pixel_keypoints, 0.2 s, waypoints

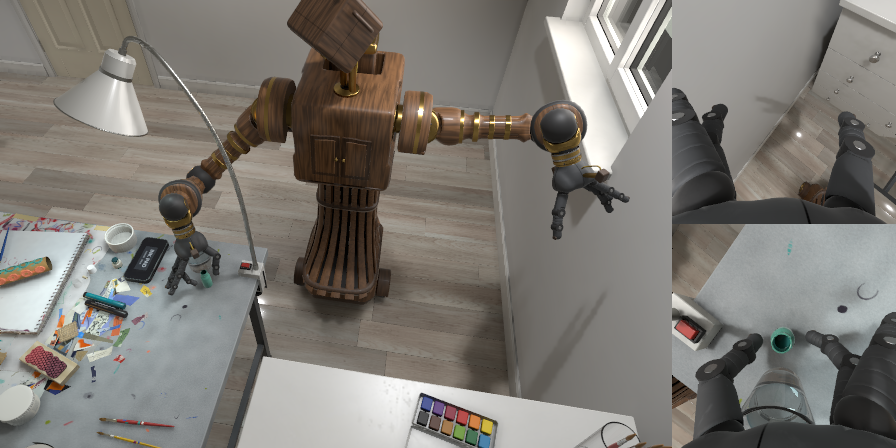R -393 155 1357, 23 86 45, -83 41 -37, 50, tips 0 -35 145, 23 103 129, 0 33 146, -23 103 129. L 583 -11 1073, 37 89 25, -90 42 -14, 126, tips 0 76 145, 23 -102 129, 0 -74 147, -23 -102 129. Camera 1179, 1 -65 -76

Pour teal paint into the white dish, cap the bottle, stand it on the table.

R353525500378569499358583501t500504500i500499500m500497500r500499500 L732422500t500500500i500500499r500500499
